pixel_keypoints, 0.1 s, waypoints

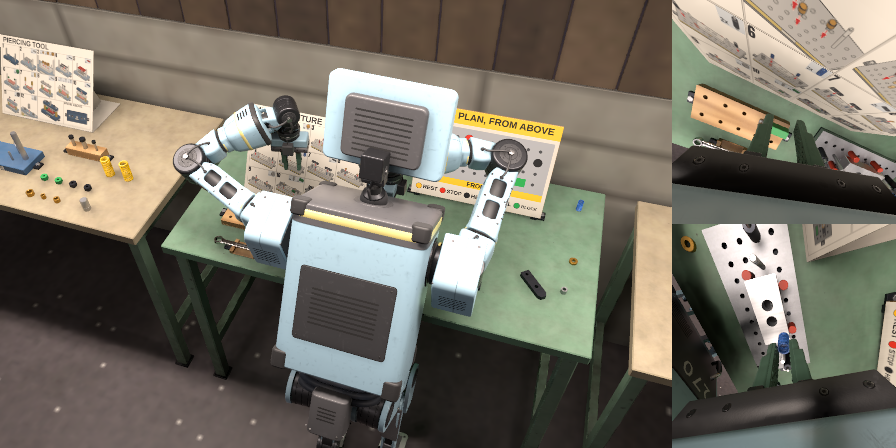R 155 -45 1827, 4 69 73, 33 -69 64, 16. L -136 -183 1958, 3 68 73, 99 5 -10, 30. Base. Camera 1468, -4 -68 -73

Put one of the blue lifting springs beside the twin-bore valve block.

R533427502532476505535468499 L453367500464412500448411500 B499500500
